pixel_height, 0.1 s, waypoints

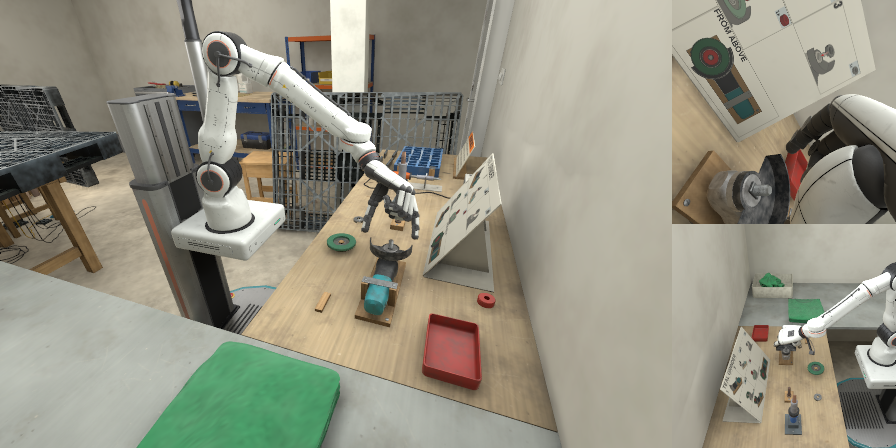R 146 452 746, -15 86 -49, 93 -4 -36, 85, tips 21 -6 177, 21 138 178, 9 62 106, -14 57 93, -31 55 85. Base. Camera 590, -1 50 87, 100 2 0

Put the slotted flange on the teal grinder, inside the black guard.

R379215138515507480472t500520500i500480500m500500500r500500500l500500500 B501499500
